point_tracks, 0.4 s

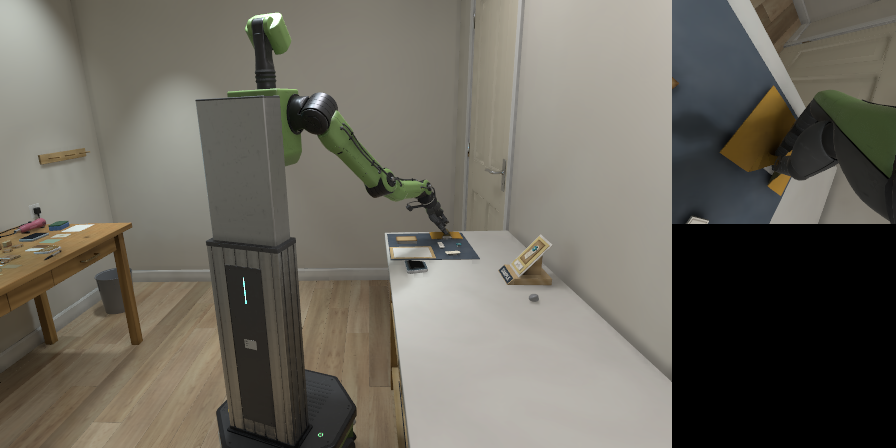R 461 33 1777, 54 82 -17, 24 5 97, 0, tips 15 39 125, 17 54 126, 7 44 74, -10 40 66. Base. Camera 561, -4 -96 -27
0: (428.0, 207.6, 1.798)
1: (444.5, 230.8, 1.767)
2: (444.4, 231.0, 1.787)
3: (0.015, 0.039, 0.125)
4: (0.017, 0.054, 0.126)
5: (0.007, 0.044, 0.074)
6: (-0.010, 0.040, 0.066)
base: (0.000, 0.000, 0.000)

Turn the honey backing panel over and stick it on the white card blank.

0: (428.1, 208.0, 1.797)
1: (444.6, 231.3, 1.767)
2: (444.5, 231.4, 1.787)
3: (0.016, 0.050, 0.120)
4: (0.018, 0.044, 0.122)
5: (0.007, 0.044, 0.071)
6: (-0.010, 0.040, 0.063)
